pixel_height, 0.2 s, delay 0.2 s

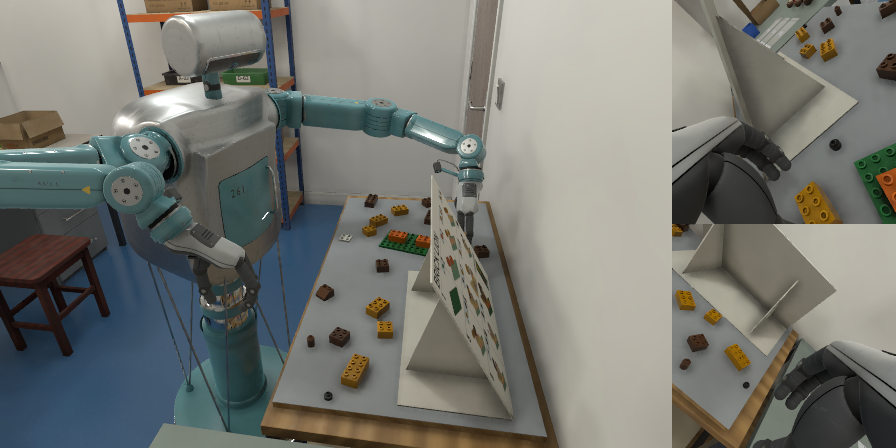R -189 434 579, 0 100 0, 98 0 -19, 43, tips 15 18 125, 21 76 125, 4 76 125. L 307 577 1013, -1 100 0, 16 0 99, 58, tips 15 -10 124, 21 -83 125, 4 -84 125. Base. Camera 659, -2 47 88, 100 4 0

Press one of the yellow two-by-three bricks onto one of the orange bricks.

R227297226i500500500m500500500 L460237074500500499499t500500500i500501500m500500500 B500500500
